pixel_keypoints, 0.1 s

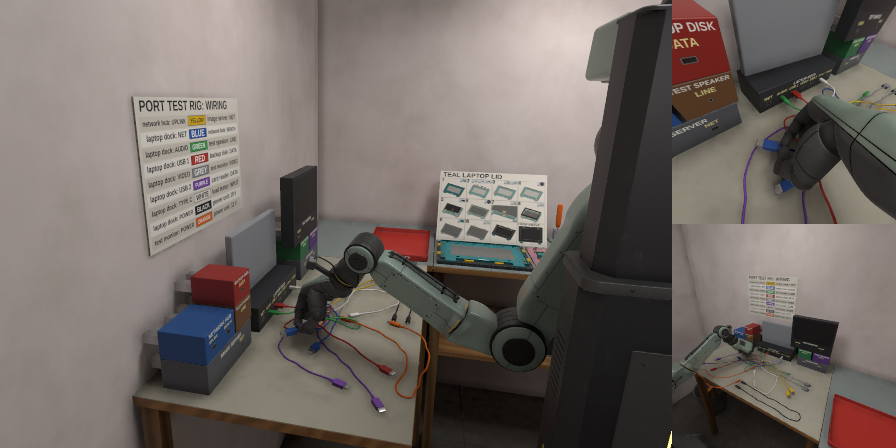R -84 250 1019, -37 93 0, -33 -13 93, 0, tips 22 45 129, 25 63 131, 8 53 81, -13 50 72. Base. Camera 545, 1 -96 -27

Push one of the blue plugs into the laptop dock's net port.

R482584499464659495462652502t500505497i501495498m500500499r500500499 B500500500
